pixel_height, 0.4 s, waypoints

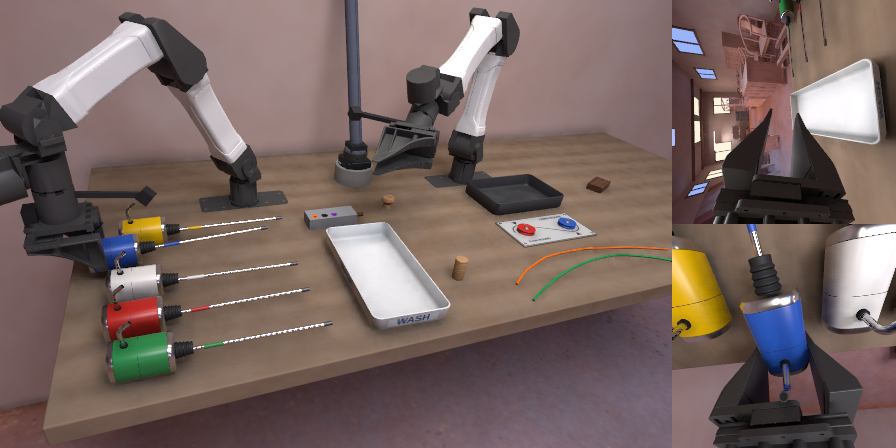R -367 483 652, 2 100 1, 40 0 -92, 50. L 104 344 810, -34 36 -87, 14 93 34, 30. Camera 520, 4 51 86, 100 -7 0

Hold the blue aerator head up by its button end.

R118231087493524503495 L362170169499498499500
